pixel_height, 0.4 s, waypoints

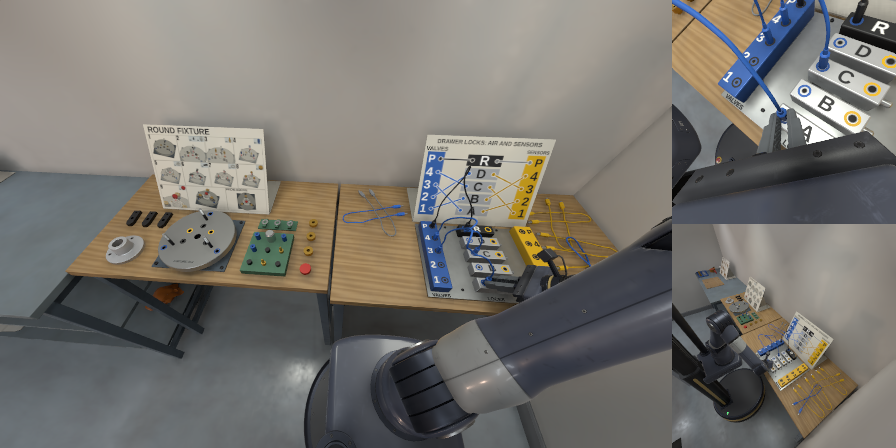R 435 602 279, -49 73 47, 70 0 72, 12. Base. Camera 662, 0 78 63, 100 0 0

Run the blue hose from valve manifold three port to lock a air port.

R491282060500500500515 B500500500
